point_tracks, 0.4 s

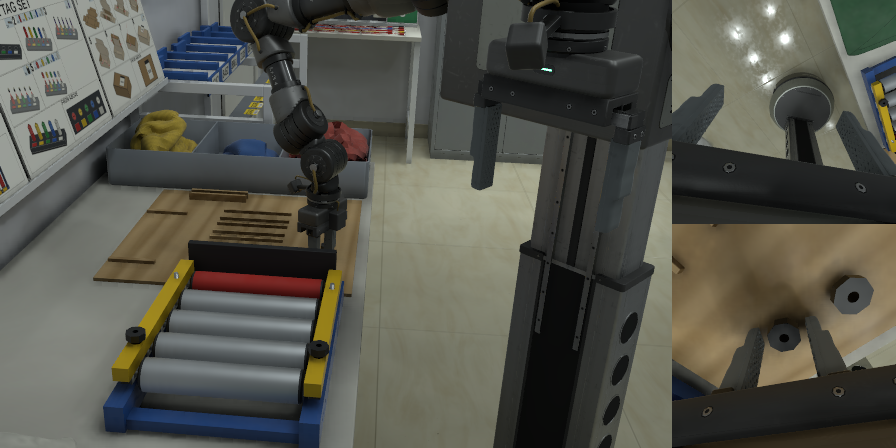R -29 70 1538, -3 92 39, 54 -31 78, 42. L 171 -25 631, -3 92 39, -68 -31 66, 110. Base. Camera 691, 3 -92 -39
0: (322.2, 202.7, 1.491)
1: (312.2, 263.2, 1.514)
2: (329.1, 252.5, 1.562)
10: (562.7, 46.8, 0.584)
11: (477.9, 172.0, 0.674)
12: (613.4, 216.1, 0.588)
base: (0.000, 0.000, 0.000)

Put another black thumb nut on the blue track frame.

0: (321.8, 201.1, 1.490)
1: (317.6, 258.0, 1.529)
2: (323.2, 254.5, 1.544)
10: (562.3, 46.9, 0.584)
11: (477.6, 172.2, 0.674)
12: (613.1, 216.3, 0.588)
